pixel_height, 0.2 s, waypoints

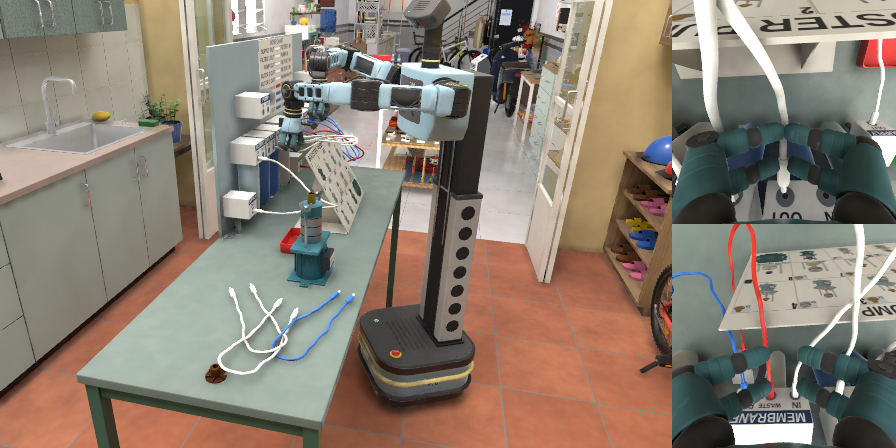R -54 417 1936, 0 100 0, -23 0 -97, 23, tips 19 -19 109, 19 19 109, -19 20 109, -19 -20 109. L -144 492 1748, -5 100 1, -23 0 -97, 0, tips 18 7 107, 19 -7 108, -19 -11 107, -19 10 107. Base. Camera 722, 1 40 92, 100 -3 0

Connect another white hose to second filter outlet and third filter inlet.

R318121306500500500499t500500499i500501500m500500500r500500500 L290153230500500500500t500488490i500518482m500519484r500483484
